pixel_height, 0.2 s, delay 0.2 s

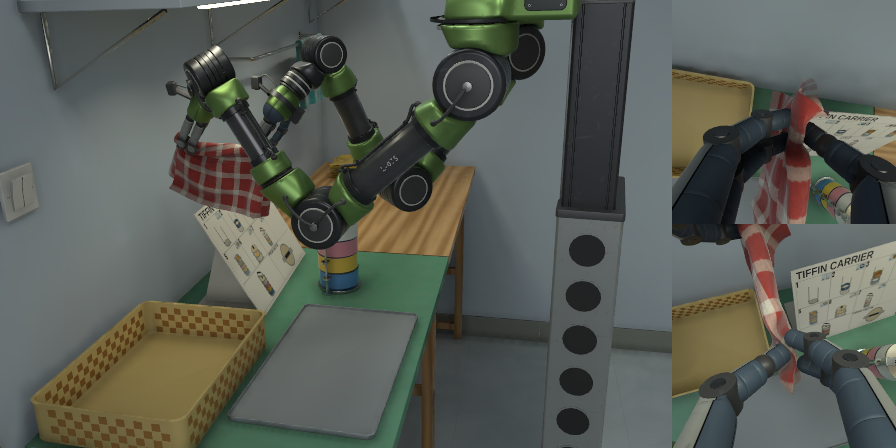R -174 338 1453, -51 81 31, 44 -7 90, 0, tips 0 -2 145, 12 9 150, -12 18 144. L -325 338 1478, -45 84 31, 23 -22 95, 3, tips 0 21 144, 12 0 145, -12 2 145. Base. Camera 787, -1 33 94, 100 4 0

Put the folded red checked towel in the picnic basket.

R258146449500500500500t500517491i500477490m500497499 L187146448500500500497t500486495i500510495m500510495 B514575494
